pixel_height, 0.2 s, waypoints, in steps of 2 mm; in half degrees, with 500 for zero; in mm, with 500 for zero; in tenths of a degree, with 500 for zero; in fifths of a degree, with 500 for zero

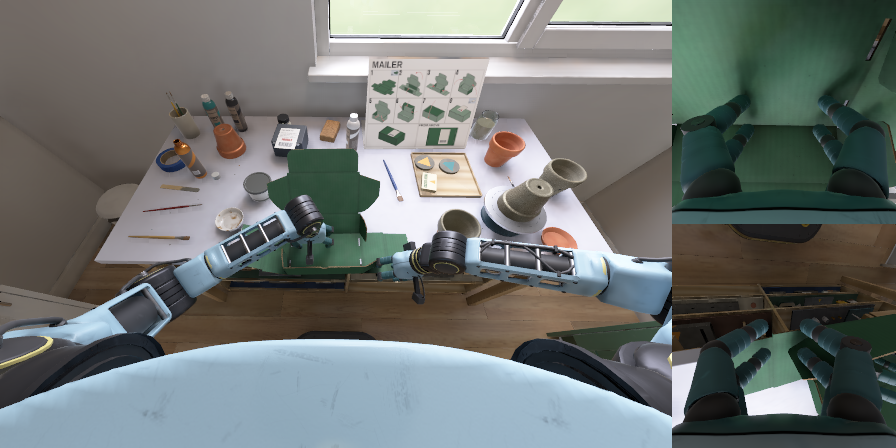R 148 615 206, -33 93 14, -94 -32 -8, 32, tips 19 -24 131, 19 24 131, -19 24 131, -19 -24 131. L -69 623 311, 0 98 22, -100 0 -3, 70, tips 19 43 131, 19 -43 131, -19 -43 131, -19 43 131. Base. Head 1 59. Camera 1395, 0 86 51, 100 0 0

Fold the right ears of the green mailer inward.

R381267390498499505501t500500500i500500501r500500500 L313241380500500500503t500499501i500496501m500500500r500501500 B500500500
